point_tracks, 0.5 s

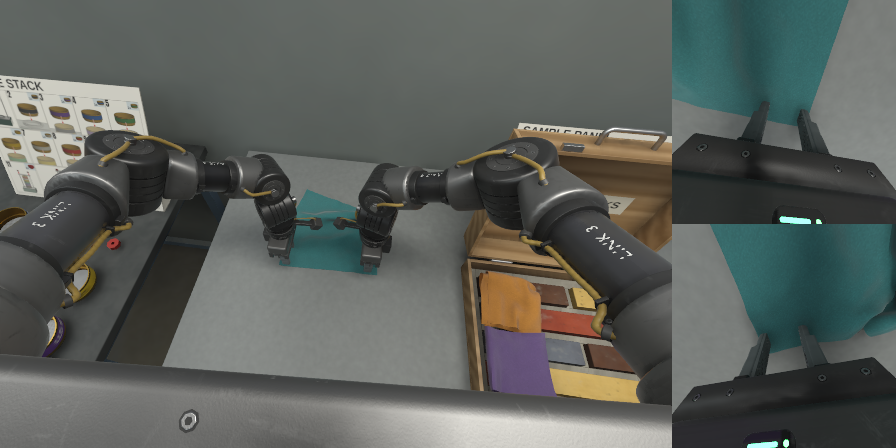R 87 96 844, -1 55 84, 14 -83 54, 41. L -130 77 857, 0 54 84, -14 83 -54, 40. Base. Head 4 57. Camera 778, 0 -54 -84
0: (372.3, 235.9, 0.744)
1: (366.6, 269.3, 0.827)
2: (368.6, 249.0, 0.861)
10: (280.6, 228.1, 0.756)
11: (284.6, 261.4, 0.841)
12: (289.5, 241.8, 0.873)
base: (0.000, 0.000, 0.000)
head: (0.069, 1.000)

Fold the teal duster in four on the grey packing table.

0: (371.7, 236.3, 0.747)
1: (366.3, 269.6, 0.831)
2: (368.2, 249.4, 0.864)
10: (280.6, 228.5, 0.759)
11: (284.7, 261.7, 0.843)
12: (289.5, 242.2, 0.876)
base: (0.000, 0.000, 0.001)
head: (0.071, 1.003)
